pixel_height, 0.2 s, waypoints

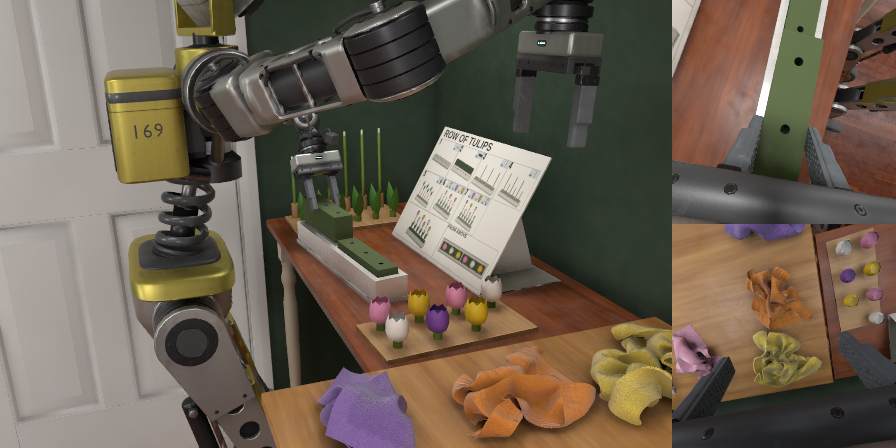R 265 154 837, -8 100 -3, -29 0 96, 110. L -42 425 1477, 18 88 -43, -92 0 -39, 44. Base. Camera 546, -1 31 95, 100 4 0

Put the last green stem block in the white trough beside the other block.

R546129393 L324206115500500500490 B500500500
